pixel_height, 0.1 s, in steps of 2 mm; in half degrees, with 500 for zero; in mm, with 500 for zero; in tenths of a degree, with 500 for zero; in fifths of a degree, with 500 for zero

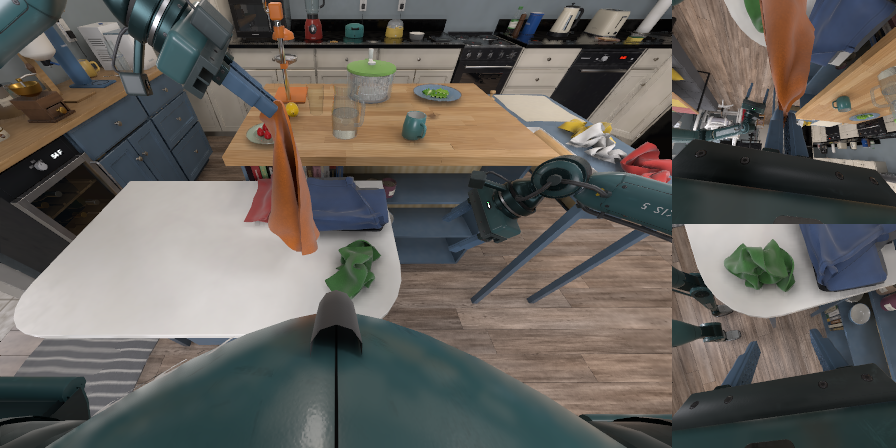R 270 404 329, -41 89 18, 7 -17 98, 70. L -102 135 355, 66 73 17, -11 -13 98, 5. Base. Head 0 49. Camera 1400, 0 75 66, 100 0 0

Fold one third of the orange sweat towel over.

R452231498 L267103633500500500502 B500500500
